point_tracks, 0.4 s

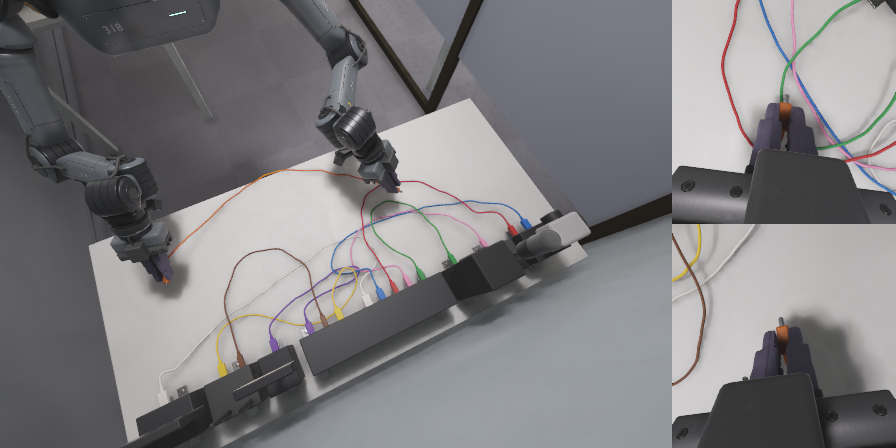R -395 113 705, 11 79 60, -97 20 -9, 11. L 146 -99 794, 51 49 71, -39 87 -31, 11. Base. Camera 794, 2 -34 -94
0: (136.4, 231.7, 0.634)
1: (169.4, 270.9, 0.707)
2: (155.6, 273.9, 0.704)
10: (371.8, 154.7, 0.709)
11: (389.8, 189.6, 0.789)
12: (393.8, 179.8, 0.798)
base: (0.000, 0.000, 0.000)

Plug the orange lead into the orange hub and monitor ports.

0: (133.2, 276.2, 0.600)
1: (168.0, 312.3, 0.673)
2: (158.7, 315.3, 0.671)
10: (354.2, 189.2, 0.676)
11: (370.1, 226.6, 0.751)
12: (375.2, 220.8, 0.756)
